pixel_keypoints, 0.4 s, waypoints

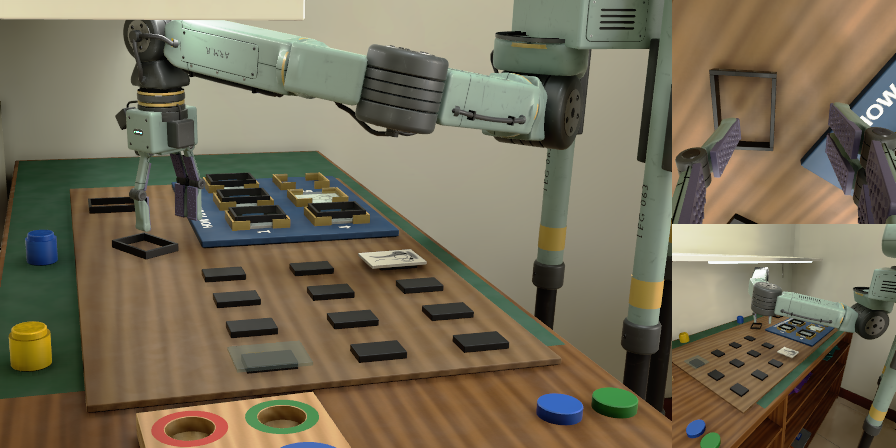R -236 -15 1335, -1 96 28, 62 -22 75, 70. Base. Camera 1209, 2 -96 -27

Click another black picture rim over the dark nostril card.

R306363483282502482334484481 B500500500
